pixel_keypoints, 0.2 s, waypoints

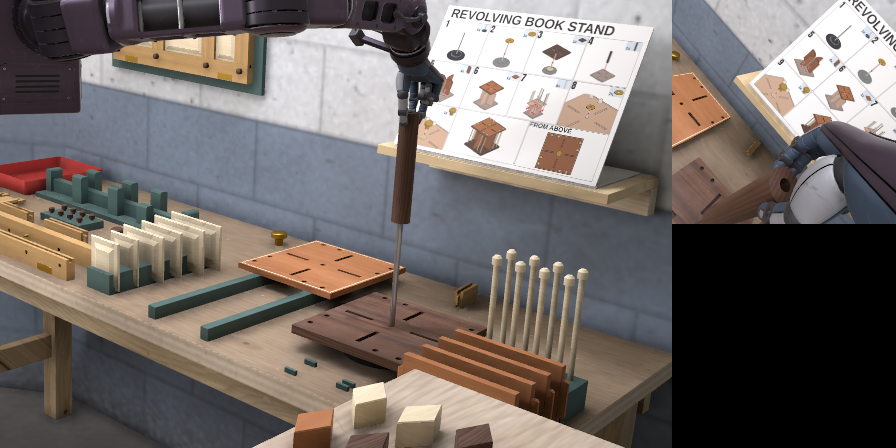R 123 -177 1681, -8 96 26, 48 -19 85, 26, tips 13 18 104, 20 57 105, 5 57 105, -9 36 47, -18 35 43. Base. Camera 696, 6 -96 -27

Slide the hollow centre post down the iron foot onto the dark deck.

R579247502568356506576353498t501524493i499488497m500489496r500500500l500500500
